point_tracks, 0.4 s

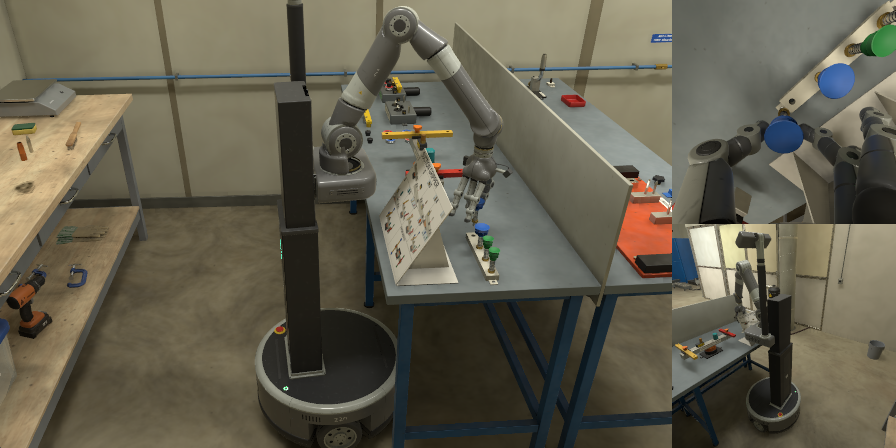R 467 -69 1941, 1 86 51, -68 39 -63, 35, tips 0 -30 175, 30 105 172, 0 28 177, -30 103 173. Base. Camera 1078, -1 -86 -51
0: (480.1, 169.3, 1.880)
1: (480.4, 199.1, 1.958)
2: (471.6, 205.2, 1.924)
3: (0.000, -0.030, 0.175)
4: (0.030, 0.105, 0.172)
5: (0.000, 0.028, 0.177)
6: (-0.030, 0.103, 0.173)
base: (0.000, 0.000, 0.000)

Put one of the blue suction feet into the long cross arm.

0: (481.4, 149.5, 1.957)
1: (479.8, 179.7, 2.032)
2: (474.6, 183.8, 2.005)
3: (0.000, -0.008, 0.167)
4: (0.030, 0.096, 0.175)
5: (0.000, -0.007, 0.163)
6: (-0.030, 0.097, 0.176)
